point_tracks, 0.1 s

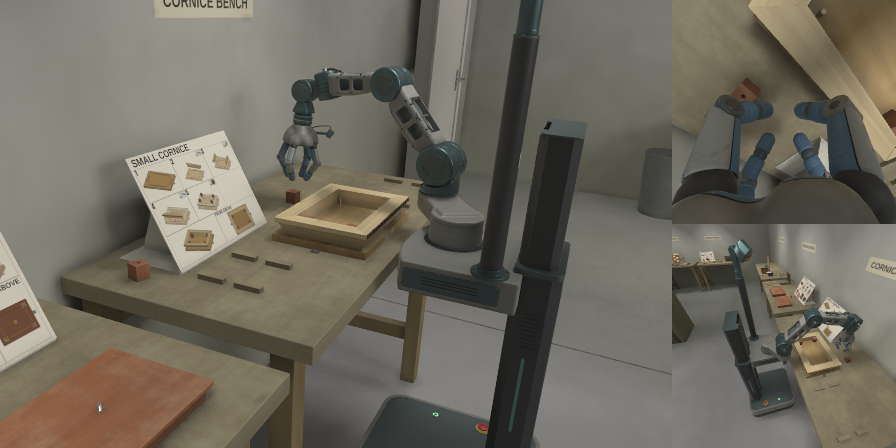R -123 -159 1932, -12 95 30, -40 23 -89, 46, tips 0 -32 157, 32 0 157, 0 33 157, -32 0 157. Base. Camera 642, 5 -94 -34
0: (300.1, 135.5, 1.896)
1: (300.9, 171.2, 1.961)
2: (291.5, 174.6, 1.903)
3: (0.000, -0.032, 0.157)
4: (0.032, 0.000, 0.157)
5: (0.000, 0.033, 0.157)
6: (-0.032, 0.000, 0.157)
base: (0.000, 0.000, 0.000)

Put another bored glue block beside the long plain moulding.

0: (295.7, 135.1, 1.943)
1: (298.6, 169.4, 2.012)
2: (289.0, 173.6, 1.955)
3: (0.000, -0.033, 0.157)
